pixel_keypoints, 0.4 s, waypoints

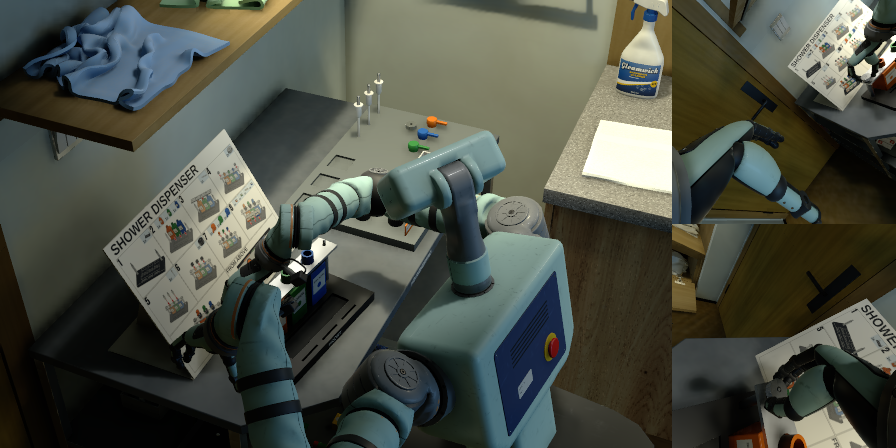R -160 159 1768, 2 79 61, -100 7 -6, 21, tips 13 22 105, 20 55 106, 6 56 106. L -177 211 1389, 2 79 61, 84 32 -45, 81, tips 13 10 103, 18 -89 104, 3 -90 105. Base. Camera 1329, -2 -79 -61

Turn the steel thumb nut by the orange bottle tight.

R405555500417629499405630501t504535484i497481492m499483492 L366627500403740500348699500 B500500500
